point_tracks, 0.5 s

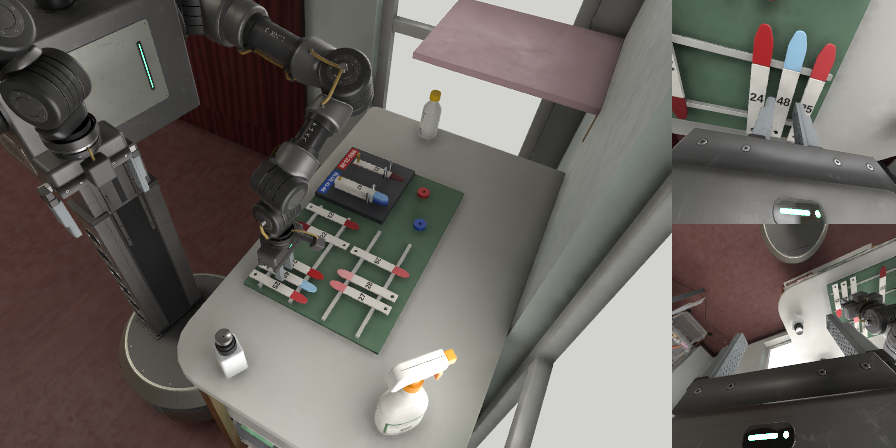R -349 -29 727, -2 64 77, 63 -59 51, 110. L -119 105 1089, -2 64 77, -49 67 -56, 25. Base. Camera 952, 2 -64 -77
0: (76.4, 144.0, 0.635)
1: (69.1, 229.1, 0.694)
2: (142.9, 180.7, 0.760)
10: (279.2, 236.6, 0.997)
11: (277.6, 275.9, 1.077)
12: (288.4, 261.7, 1.102)
base: (0.000, 0.000, 0.000)

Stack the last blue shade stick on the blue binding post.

0: (76.8, 143.8, 0.635)
1: (69.4, 228.9, 0.694)
2: (143.2, 180.6, 0.760)
10: (280.9, 240.1, 1.007)
11: (279.2, 278.8, 1.086)
12: (289.8, 264.7, 1.112)
